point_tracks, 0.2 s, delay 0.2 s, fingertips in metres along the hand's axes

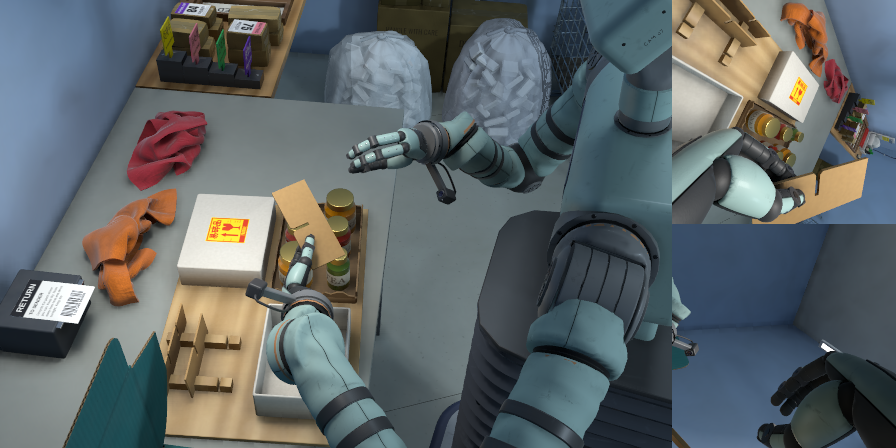R 30 -83 1045, -94 33 -10, 1 -26 -96, 19, tips 13 24 104, 18 55 105, 4 55 106. L -38 28 1046, 22 -86 46, 30 -39 -87, 0, tips 14 -34 104, 18 -46 105, 4 -44 106. Base. Camera 1037, -1 -70 -72
0: (436.6, 135.2, 1.057)
1: (355.8, 167.6, 1.063)
2: (357.0, 158.0, 1.026)
3 thumb: (0.013, 0.024, 0.104)
4 index: (0.018, 0.055, 0.105)
5 middle: (0.004, 0.055, 0.106)
10: (286.2, 323.5, 0.991)
11: (309.5, 240.9, 1.037)
12: (305.7, 246.1, 1.055)
13 thumb: (0.014, -0.034, 0.104)
14 index: (0.018, -0.046, 0.105)
15 middle: (0.004, -0.044, 0.106)
base: (0.000, 0.000, 0.000)

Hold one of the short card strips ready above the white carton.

0: (436.5, 135.2, 1.057)
1: (355.7, 167.6, 1.063)
2: (356.8, 158.0, 1.026)
3 thumb: (0.012, 0.023, 0.105)
10: (325.1, 304.0, 0.993)
11: (332.4, 214.7, 1.017)
12: (331.9, 218.9, 1.036)
13 thumb: (0.014, -0.042, 0.101)
14 index: (0.017, -0.040, 0.103)
15 middle: (0.004, -0.040, 0.104)
